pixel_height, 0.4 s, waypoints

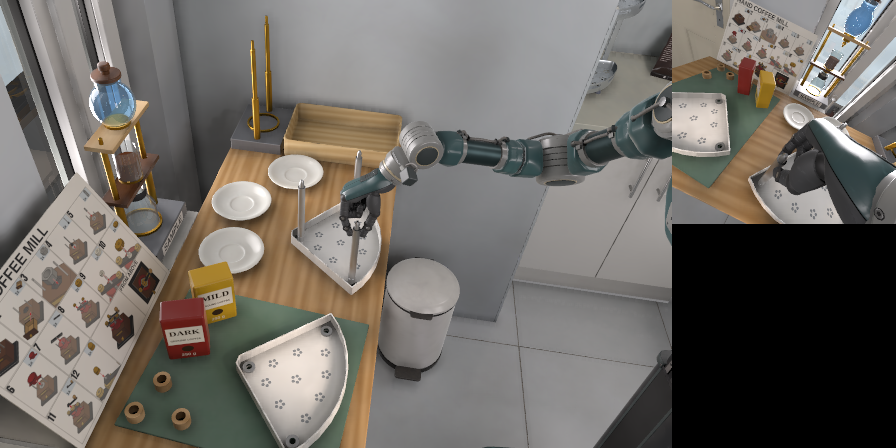R 84 823 855, -3 96 -26, -99 0 14, 3, tips 14 33 124, 16 58 125, 7 43 66, -10 40 58, -21 40 53. Base. Camera 993, 4 69 73, 100 -5 0

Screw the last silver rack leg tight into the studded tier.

R356231167501603499497t502515495i502486495m500501497r499502499l500501499 B500500500
